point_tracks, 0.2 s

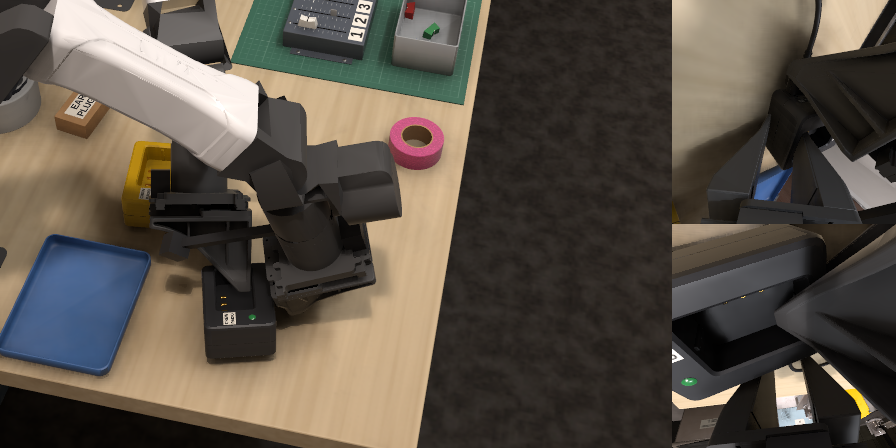R -45 74 1105, 20 50 84, -13 -84 53, 27. L -96 56 1107, -1 100 9, 16 9 -98, 27. Camera 923, 6 -63 -77
0: (260.4, 238.5, 1.004)
1: (293.7, 315.1, 1.093)
2: (288.6, 275.3, 1.117)
10: (241.6, 160.8, 1.095)
11: (243.6, 280.8, 1.083)
12: (240.2, 274.2, 1.130)

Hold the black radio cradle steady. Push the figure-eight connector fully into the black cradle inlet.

0: (260.4, 238.4, 1.003)
1: (293.8, 316.9, 1.091)
2: (288.3, 273.5, 1.118)
10: (241.6, 160.8, 1.095)
11: (243.9, 281.3, 1.080)
12: (240.0, 273.8, 1.133)
